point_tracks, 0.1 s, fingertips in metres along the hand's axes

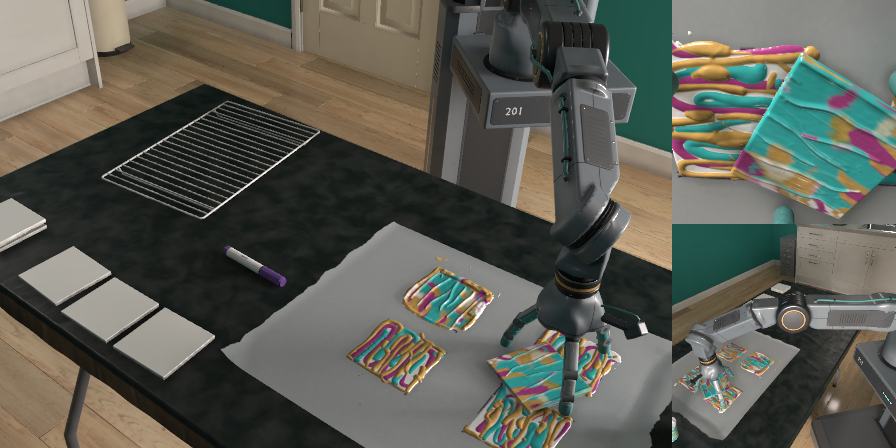R 325 202 1139, 1 81 59, -92 25 -32, 142, tips 0 -82 147, 71 41 147, -71 41 147. Camera 839, 2 -81 -58
0: (571.4, 300.3, 1.068)
1: (602.4, 345.2, 1.165)
2: (510.8, 378.9, 1.113)
3 thumb: (0.000, -0.082, 0.147)
4 index: (0.071, 0.041, 0.147)
5 middle: (-0.071, 0.041, 0.147)

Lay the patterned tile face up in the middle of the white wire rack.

0: (571.3, 300.4, 1.069)
1: (602.3, 345.2, 1.166)
2: (510.7, 379.0, 1.114)
